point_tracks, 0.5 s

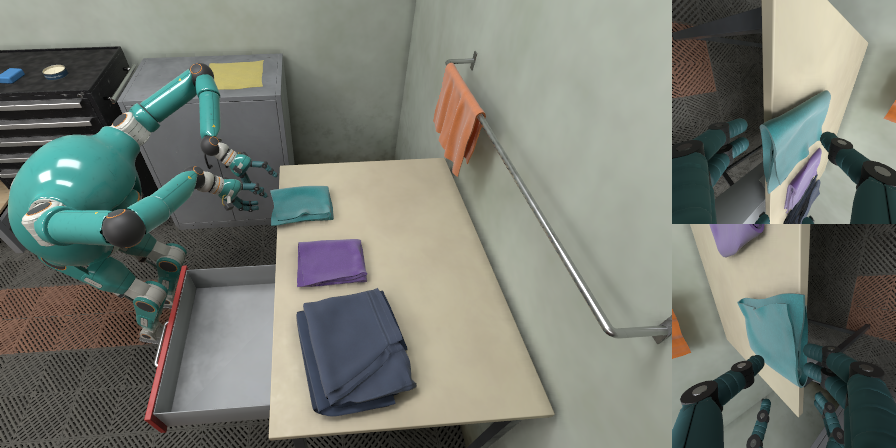R -268 -84 1320, 74 26 63, -64 55 53, 42, tips 0 -30 145, 12 29 146, -12 29 146. L -260 -157 1424, 77 51 38, 64 -56 -53, 79, tips 0 49 146, 12 -48 146, -12 -47 147. Base. Camera 1802, 0 -67 -74
0: (226.5, 188.2, 1.245)
1: (262.8, 193.7, 1.303)
2: (253.3, 204.1, 1.336)
3: (0.000, -0.030, 0.145)
4: (0.012, 0.029, 0.146)
5: (-0.012, 0.029, 0.146)
10: (238.2, 163.1, 1.378)
11: (273.1, 173.0, 1.398)
12: (258.8, 189.4, 1.450)
13: (0.000, 0.049, 0.146)
14: (0.012, -0.048, 0.146)
15: (-0.012, -0.047, 0.147)
base: (0.000, 0.000, 0.000)

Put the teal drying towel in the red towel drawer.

0: (229.6, 191.5, 1.251)
1: (268.3, 194.1, 1.303)
2: (252.7, 210.1, 1.354)
3: (0.000, -0.049, 0.145)
4: (0.012, 0.048, 0.146)
5: (-0.012, 0.048, 0.146)
10: (237.4, 166.1, 1.376)
11: (272.5, 175.7, 1.395)
12: (258.3, 192.2, 1.448)
14: (0.012, -0.048, 0.147)
15: (-0.012, -0.048, 0.147)
